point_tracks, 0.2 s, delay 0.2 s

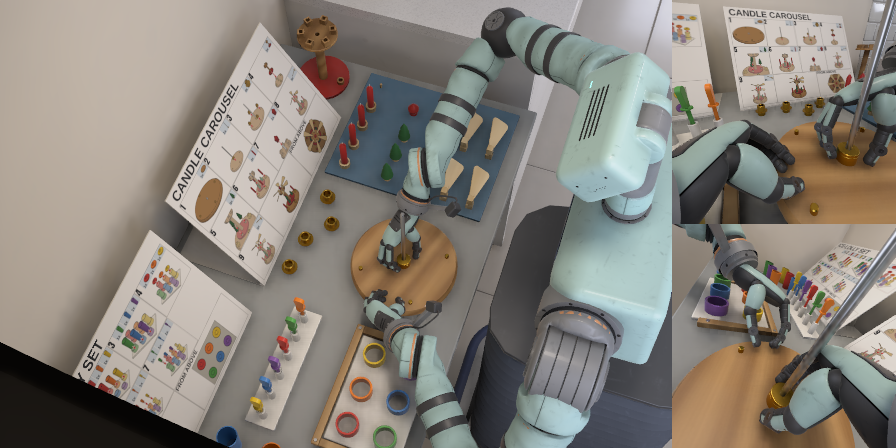R 135 71 1776, 26 69 68, -86 48 -16, 31, tips 12 17 105, 18 61 105, 4 61 104. L 104 142 1740, 29 -26 92, 93 28 -22, 16, tips 13 -25 105, 18 -54 105, 3 -54 105. Base. Camera 2453, -8 -46 -89
0: (391.0, 216.7, 1.695)
1: (415.5, 253.1, 1.780)
2: (393.1, 266.0, 1.772)
3: (0.012, 0.017, 0.105)
4: (0.018, 0.061, 0.105)
5: (0.004, 0.061, 0.104)
10: (373.4, 320.0, 1.629)
11: (398.5, 300.4, 1.736)
12: (380.5, 294.6, 1.744)
13: (0.013, -0.025, 0.105)
14: (0.018, -0.054, 0.105)
15: (0.003, -0.054, 0.105)
base: (0.000, 0.000, 0.000)

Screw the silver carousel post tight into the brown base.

0: (379.2, 226.5, 1.687)
1: (406.8, 246.9, 1.788)
2: (397.3, 270.4, 1.767)
4: (0.018, 0.060, 0.105)
5: (0.003, 0.064, 0.106)
10: (373.3, 320.9, 1.633)
11: (399.3, 301.6, 1.739)
12: (380.3, 295.5, 1.748)
14: (0.018, -0.053, 0.106)
15: (0.002, -0.057, 0.107)
